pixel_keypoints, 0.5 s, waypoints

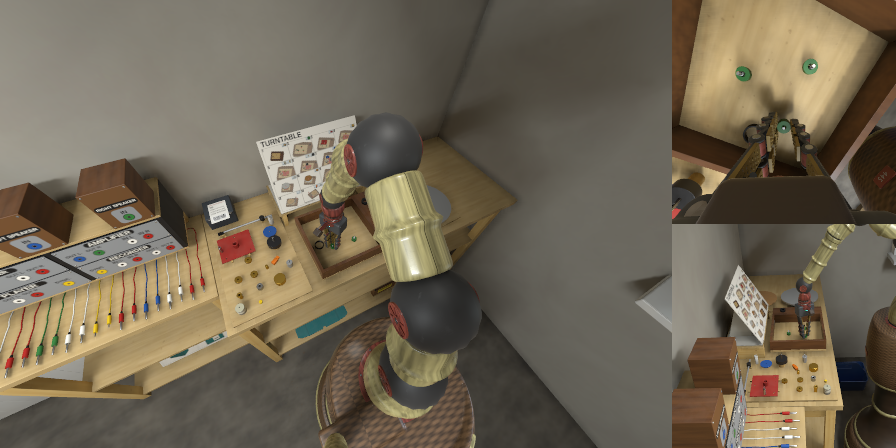R -11 79 987, 0 60 80, 80 49 -36, 20. Base. Camera 899, 0 -59 -80

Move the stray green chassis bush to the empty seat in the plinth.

R496505514495529509498532516
